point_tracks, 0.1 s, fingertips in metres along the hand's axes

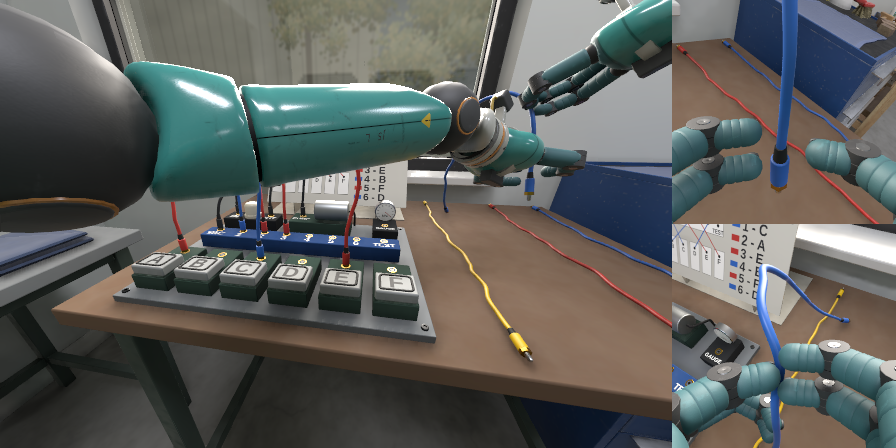R 308 -186 358, -32 25 91, 92 -14 36, 0, tips 0 -11 130, 12 5 131, -12 3 131. L 316 -79 358, 86 15 49, 48 8 -87, 25, tips 0 21 130, 12 -21 131, -12 -20 130. Base. Head 0 23. Camera 251, 0 -92 -39
0: (646.9, 28.7, 0.249)
1: (523.5, 106.5, 0.355)
2: (531.1, 107.1, 0.362)
3 thumb: (0.000, -0.011, 0.130)
4 index: (0.012, 0.005, 0.131)
5 middle: (-0.012, 0.003, 0.131)
10: (493.6, 151.0, 0.300)
11: (550.9, 172.0, 0.339)
12: (516.0, 175.2, 0.378)
13 thumb: (0.000, 0.021, 0.130)
14 index: (0.012, -0.021, 0.131)
15 middle: (-0.012, -0.020, 0.130)
base: (0.000, 0.000, 0.000)
head: (0.000, 0.402)

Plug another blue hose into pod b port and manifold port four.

0: (647.0, 28.7, 0.249)
1: (523.4, 106.5, 0.355)
2: (531.0, 107.1, 0.362)
3 thumb: (0.000, -0.005, 0.126)
4 index: (0.012, -0.001, 0.128)
5 middle: (-0.012, -0.002, 0.128)
10: (494.5, 151.3, 0.301)
11: (551.3, 172.1, 0.340)
12: (516.5, 175.4, 0.379)
13 thumb: (0.000, 0.021, 0.129)
